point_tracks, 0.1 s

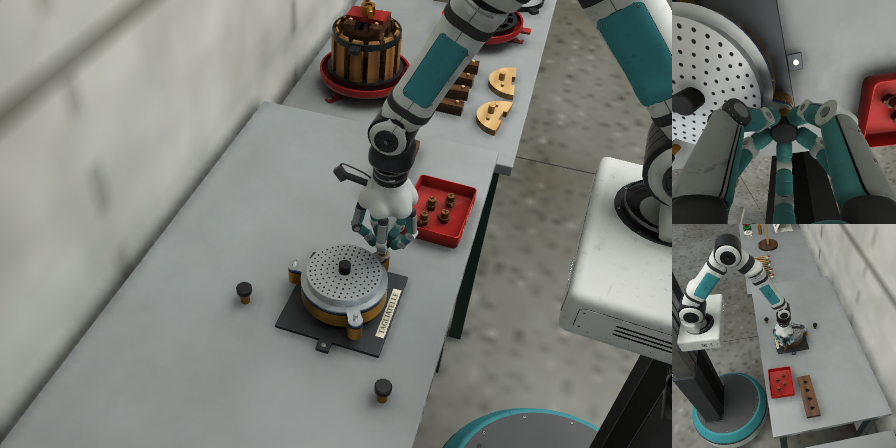R 91 28 1272, -1 72 69, 100 -6 8, 24, tips 0 -20 145, 19 -7 145, 12 16 145, -12 16 146, -19 -6 146. Base. Camera 1010, 2 -72 -69
0: (387.8, 189.4, 1.189)
1: (371.8, 238.8, 1.270)
2: (395.4, 237.4, 1.273)
3: (0.000, -0.020, 0.145)
4: (0.019, -0.007, 0.145)
5: (0.012, 0.016, 0.145)
6: (-0.012, 0.016, 0.146)
7: (-0.019, -0.006, 0.146)
base: (0.000, 0.000, 0.000)

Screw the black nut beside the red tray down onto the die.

0: (388.0, 188.9, 1.188)
1: (371.8, 236.3, 1.273)
2: (395.8, 239.1, 1.268)
3: (0.000, -0.021, 0.145)
4: (0.020, -0.006, 0.145)
5: (0.012, 0.017, 0.145)
6: (-0.012, 0.016, 0.145)
7: (-0.020, -0.006, 0.146)
